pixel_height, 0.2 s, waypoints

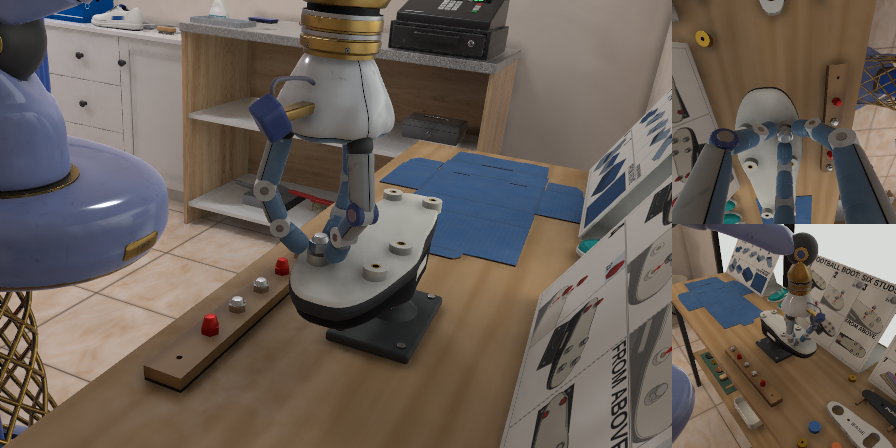R 6 206 468, -1 100 0, -53 -1 85, 20, tips 0 -18 146, 17 8 146, -14 9 146. Base. Camera 356, 3 38 92, 100 -8 0

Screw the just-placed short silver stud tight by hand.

R322236150500460500502t500500500i500501500m497501501 B500500500
